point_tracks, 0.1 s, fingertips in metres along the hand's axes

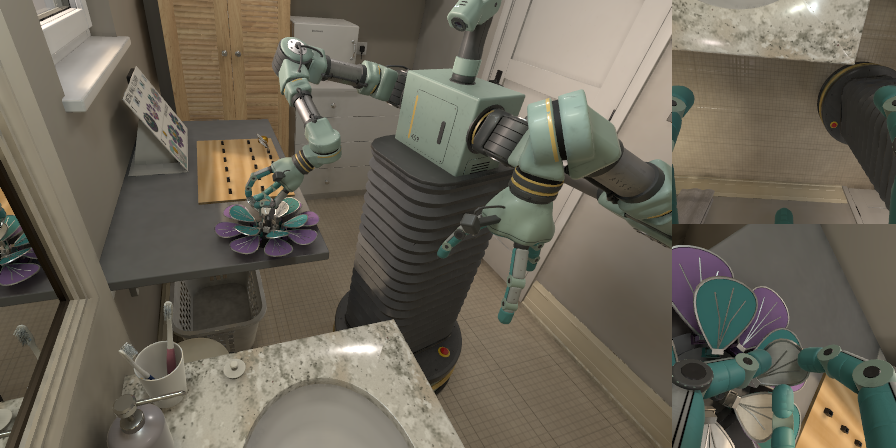R -216 -70 967, -80 54 26, -42 -81 41, 26, tips 0 -20 146, 19 10 146, -19 10 146. L 247 79 566, -9 81 58, -79 -41 45, 142, tips 0 82 147, 71 -41 147, -71 -41 147. Base. Camera 645, 9 -81 -58
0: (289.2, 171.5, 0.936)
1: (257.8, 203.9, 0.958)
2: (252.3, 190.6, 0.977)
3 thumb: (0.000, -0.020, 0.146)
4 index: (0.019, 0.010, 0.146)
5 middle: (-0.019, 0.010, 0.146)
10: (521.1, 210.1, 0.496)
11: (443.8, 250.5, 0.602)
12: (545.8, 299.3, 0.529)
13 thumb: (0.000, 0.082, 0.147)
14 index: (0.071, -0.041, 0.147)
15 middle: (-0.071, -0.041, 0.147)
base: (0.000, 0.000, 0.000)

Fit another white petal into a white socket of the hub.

0: (289.0, 176.0, 0.943)
1: (257.1, 206.0, 0.968)
2: (253.4, 197.0, 0.980)
3 thumb: (0.000, -0.012, 0.143)
4 index: (0.009, 0.005, 0.141)
5 middle: (-0.009, 0.005, 0.141)
10: (520.5, 209.7, 0.497)
11: (443.4, 250.3, 0.603)
12: (545.4, 299.0, 0.529)
